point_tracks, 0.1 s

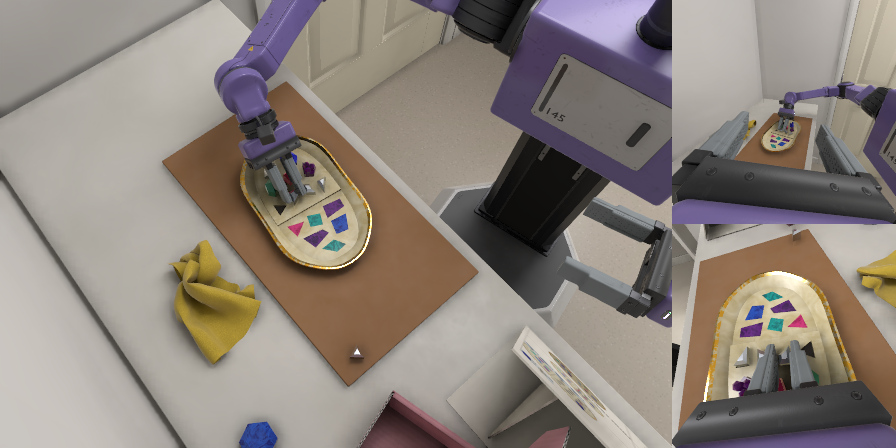R -80 -59 1011, 40 84 36, -83 50 -24, 20. L 295 17 649, -84 -46 28, 54 -67 52, 94. Camera 928, 1 -42 -91
0: (262.8, 132.4, 0.967)
1: (300.8, 185.9, 1.016)
2: (282.4, 196.3, 1.006)
10: (687.4, 287.6, 0.615)
11: (597.7, 206.4, 0.678)
12: (568.6, 271.9, 0.619)

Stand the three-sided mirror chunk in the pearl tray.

0: (263.9, 130.1, 0.957)
1: (301.5, 184.6, 1.006)
2: (282.7, 194.9, 0.996)
10: (687.8, 287.5, 0.615)
11: (598.0, 206.3, 0.678)
12: (569.0, 271.8, 0.619)
